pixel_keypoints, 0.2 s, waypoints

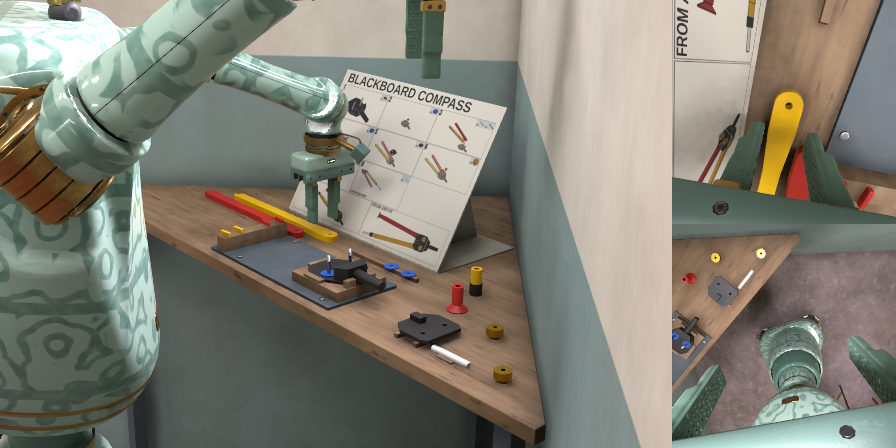R 99 -192 1177, -1 94 34, 8 34 -94, 110. L -24 -18 1872, -1 94 34, -78 21 -59, 36. Base. Camera 662, 0 -94 -34

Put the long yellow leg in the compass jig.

R588114500 L486405504474503504498494504 B500500500
